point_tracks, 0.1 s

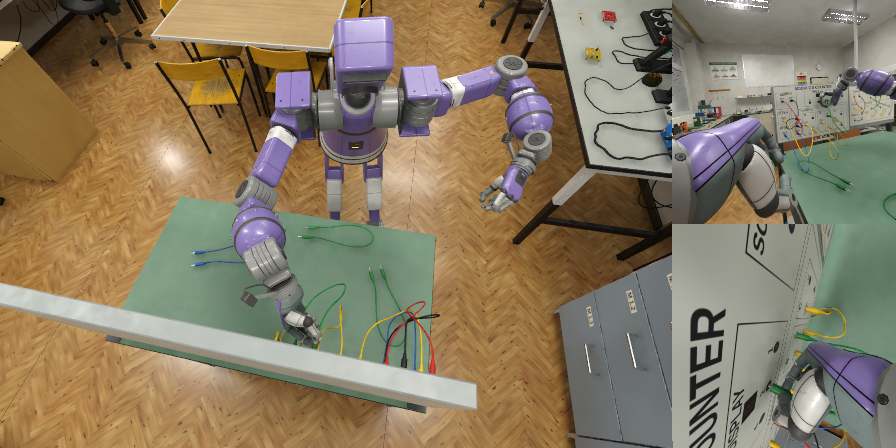R -34 259 678, 75 64 -14, -31 54 79, 0, tips 19 36 106, 18 56 109, 7 46 62, -10 43 56. L 416 -53 911, -59 58 57, 20 -57 79, 10, tips 17 -29 107, 18 -64 108, 6 -44 74, -10 -41 66. Base. Camera 1018, -4 -49 -87
0: (278.3, 305.9, 0.696)
1: (320.3, 342.9, 0.671)
2: (317.8, 345.1, 0.686)
3: (0.019, 0.036, 0.106)
4: (0.018, 0.056, 0.109)
5: (0.007, 0.046, 0.062)
6: (-0.010, 0.043, 0.056)
10: (517.9, 177.1, 0.843)
11: (478.9, 201.9, 0.922)
12: (480.5, 207.3, 0.899)
13: (0.017, -0.029, 0.107)
14: (0.018, -0.064, 0.108)
15: (0.006, -0.044, 0.074)
16: (-0.010, -0.041, 0.066)
base: (0.000, 0.000, 0.000)

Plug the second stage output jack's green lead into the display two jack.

0: (279.1, 304.3, 0.697)
1: (321.1, 341.1, 0.672)
2: (318.5, 343.4, 0.688)
3: (0.019, 0.035, 0.106)
5: (0.007, 0.046, 0.061)
10: (517.7, 177.5, 0.843)
11: (478.7, 202.2, 0.922)
12: (480.3, 207.7, 0.899)
14: (0.017, -0.064, 0.108)
15: (0.007, -0.044, 0.074)
